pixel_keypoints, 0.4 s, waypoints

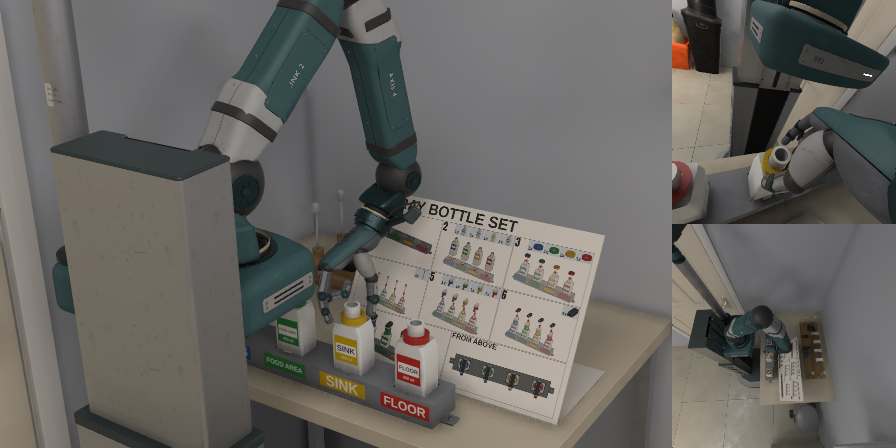R 22 141 1640, 13 99 4, -97 13 -21, 35, tips 15 13 125, 15 82 126, 7 43 73. Base. Camera 889, -4 -93 -38

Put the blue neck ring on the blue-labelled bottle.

R502478497532585492495593494t500499500i500499500m500500501 B500500500
